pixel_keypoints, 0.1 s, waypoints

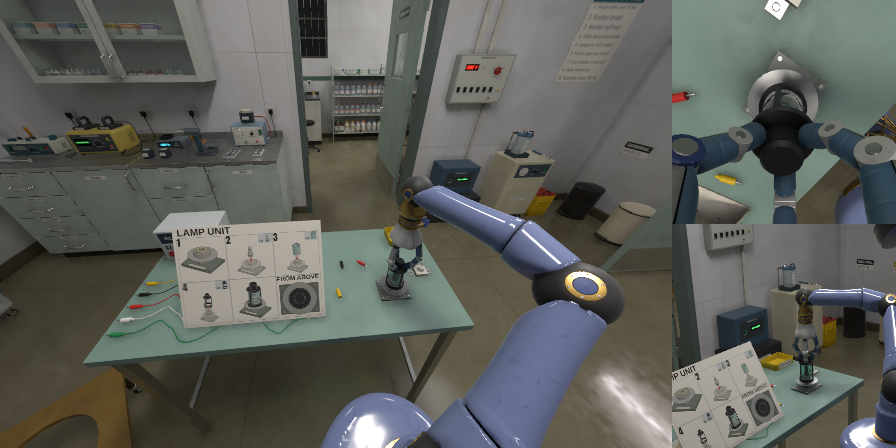R 199 121 701, 0 81 59, 16 58 -80, 31, tips 0 -25 146, 19 10 146, -20 12 146. Camera 1467, 0 -81 -59

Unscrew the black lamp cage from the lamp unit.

R570511498562545505562567493t500495500i506505500m493503500
